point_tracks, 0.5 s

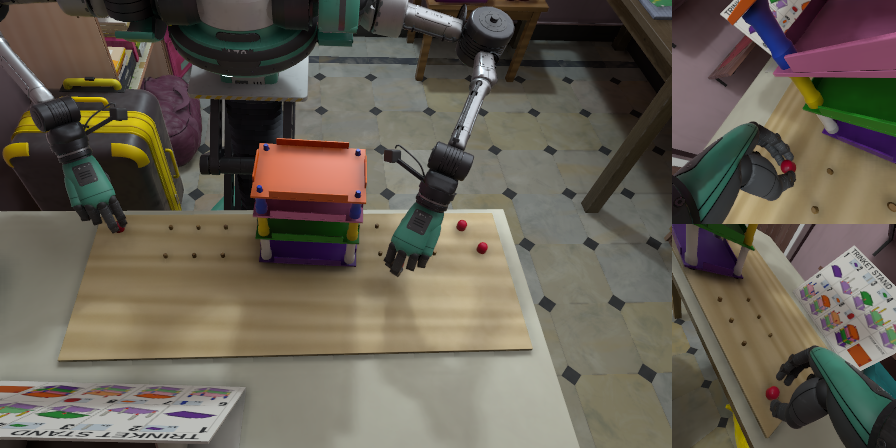R -452 -16 1005, -6 61 79, 53 69 -49, 28, tips 15 25 124, 24 69 126, 6 68 125, -10 41 66, -21 39 59. L 123 71 964, -5 60 80, 51 -67 54, 12, tips 15 -33 124, 24 -59 125, 6 -61 125, -10 -40 62, -21 -39 56. Camera 862, 5 -60 -80
0: (93.3, 175.0, 0.910)
1: (109.4, 207.4, 1.017)
2: (116.5, 223.6, 0.993)
3: (0.015, 0.025, 0.124)
4: (0.024, 0.069, 0.126)
5: (0.006, 0.068, 0.125)
6: (-0.010, 0.041, 0.066)
7: (-0.021, 0.039, 0.059)
10: (408.7, 222.5, 0.869)
11: (401.8, 253.7, 0.973)
12: (394.5, 265.5, 0.956)
13: (0.015, -0.033, 0.124)
14: (0.024, -0.059, 0.125)
15: (0.006, -0.061, 0.125)
16: (-0.010, -0.040, 0.062)
17: (-0.021, -0.039, 0.056)

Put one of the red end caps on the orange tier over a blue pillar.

0: (93.2, 175.1, 0.910)
1: (109.3, 207.4, 1.017)
2: (116.5, 223.7, 0.993)
3: (0.015, 0.026, 0.124)
5: (0.006, 0.069, 0.125)
10: (376.7, 215.2, 0.770)
11: (371.8, 253.7, 0.871)
12: (365.0, 260.9, 0.861)
13: (0.017, -0.044, 0.120)
14: (0.022, -0.052, 0.123)
15: (0.005, -0.054, 0.122)
16: (-0.010, -0.041, 0.058)
17: (-0.021, -0.039, 0.053)
